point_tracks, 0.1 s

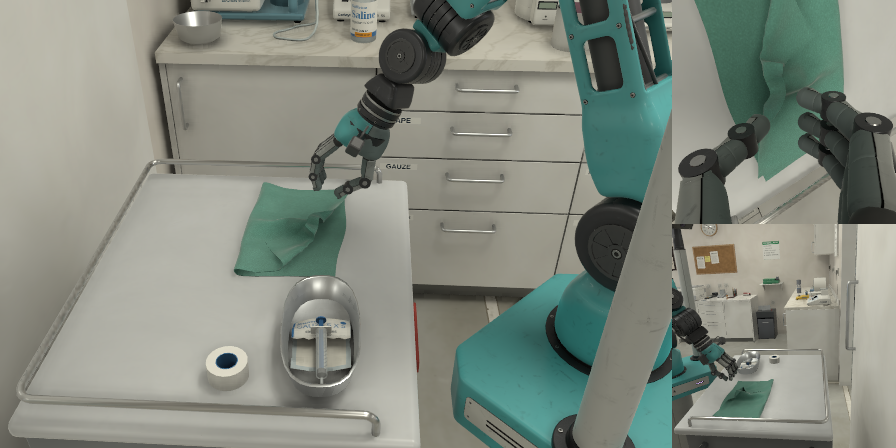R -7 -61 1018, -49 73 47, -85 -52 -9, 19, tips 0 -18 122, 19 16 123, 0 16 123, -19 16 123. Camera 1533, 0 -82 -57
0: (371.3, 119.0, 0.962)
1: (341.2, 189.3, 1.020)
2: (319.2, 175.8, 1.017)
3: (0.000, -0.018, 0.122)
4: (0.019, 0.016, 0.123)
5: (0.000, 0.016, 0.123)
6: (-0.019, 0.016, 0.123)

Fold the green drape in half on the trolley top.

0: (370.9, 119.2, 0.962)
1: (341.0, 189.6, 1.020)
2: (318.7, 175.9, 1.017)
3: (0.000, -0.018, 0.121)
4: (0.019, 0.017, 0.123)
5: (0.000, 0.017, 0.122)
6: (-0.019, 0.017, 0.123)
